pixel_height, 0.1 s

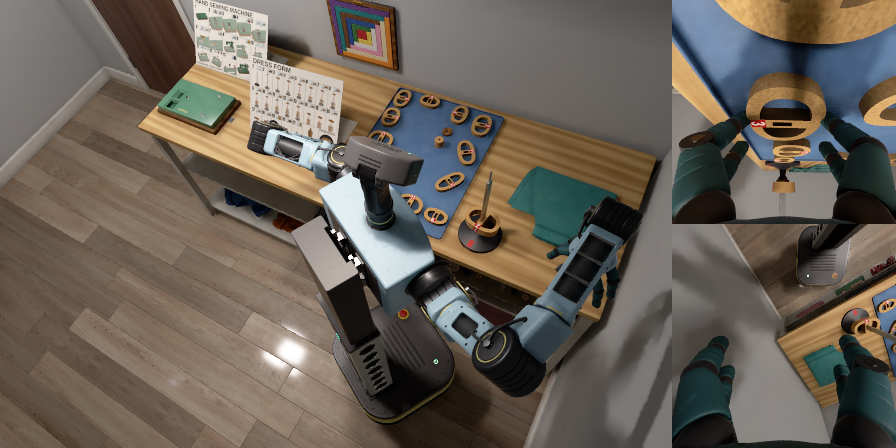R 358 1013 432, 0 100 0, -49 0 87, 112, tips 19 -66 131, 19 66 131, -19 66 131, -19 -66 131. L -93 1473 989, 52 81 -27, 46 0 89, 69, tips 19 44 132, 19 -41 131, -19 -49 131, -19 49 131. Base. Camera 1504, -14 85 51, 99 16 0

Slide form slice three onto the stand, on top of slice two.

R579273492 L375191044500500500486t500487500i500520498m500499500r500501500 B500500500
